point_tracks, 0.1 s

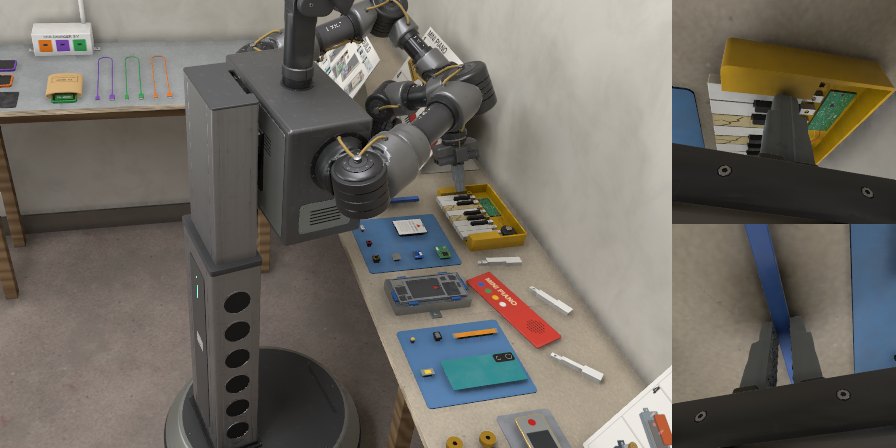R 100 -67 1861, -8 80 60, 25 60 -76, 13. L 328 -100 1884, 17 93 33, 95 -24 18, 0. Base. Camera 1071, 8 -80 -60
0: (378.3, 158.3, 1.789)
1: (371.2, 193.7, 1.873)
2: (374.8, 200.9, 1.848)
10: (453.3, 141.8, 1.845)
11: (462.2, 184.6, 1.886)
12: (455.2, 186.3, 1.882)
base: (0.000, 0.000, 0.000)

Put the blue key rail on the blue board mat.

0: (378.3, 159.0, 1.790)
1: (370.3, 192.6, 1.881)
2: (375.8, 203.4, 1.843)
10: (453.4, 141.9, 1.846)
11: (462.3, 184.7, 1.887)
12: (455.3, 186.5, 1.883)
